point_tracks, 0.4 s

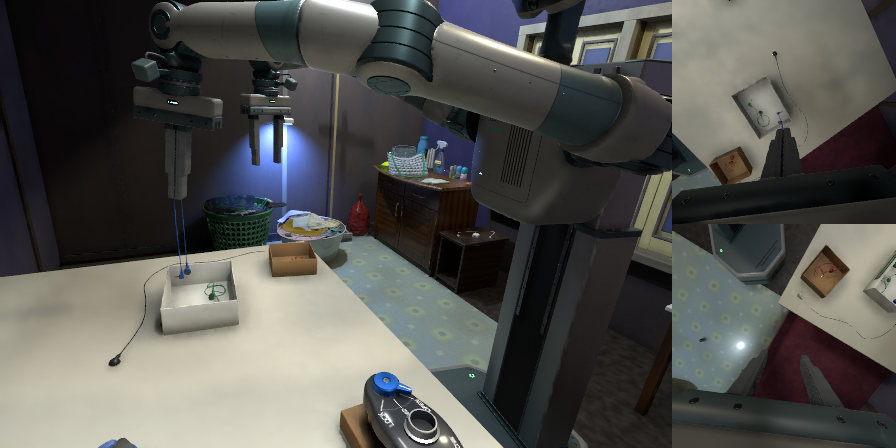R -188 -175 994, -6 94 33, -69 20 -70, 60. L -281 -59 649, -16 93 33, -99 -16 -3, 1. Camera 383, 5 -94 -33
0: (265.4, 112.7, 0.954)
1: (277.4, 157.5, 1.021)
2: (253.4, 159.9, 0.966)
10: (178.0, 120.9, 0.609)
11: (170.8, 189.0, 0.649)
12: (182.5, 190.9, 0.649)

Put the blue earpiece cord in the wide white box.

0: (265.5, 112.7, 0.954)
1: (277.5, 157.5, 1.022)
2: (253.4, 159.9, 0.966)
10: (179.4, 151.8, 0.605)
11: (171.2, 218.3, 0.644)
12: (184.8, 220.5, 0.645)
